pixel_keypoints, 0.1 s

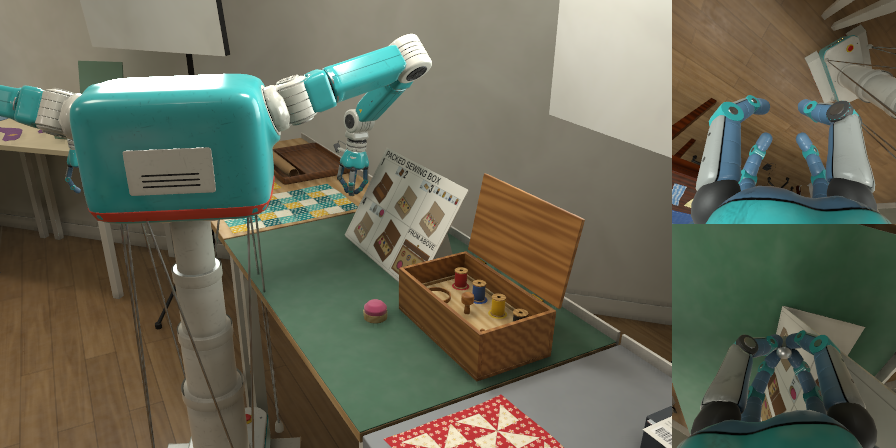R 47 -104 1900, -9 91 40, 99 14 -8, 12, tips 0 -11 123, 12 0 123, 0 14 123, -13 0 123. L -735 -107 1869, 4 91 41, 95 -16 26, 45, tips 0 29 123, 29 0 123, 0 -29 123, -30 0 123. Base. Camera 825, -3 -92 -40

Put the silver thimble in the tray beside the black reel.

R519391500511447499518448500t501513493i487501493m503481489r517501490 L245387500267442501241447500t500501500i500500500m500500500r500500500 B487504459
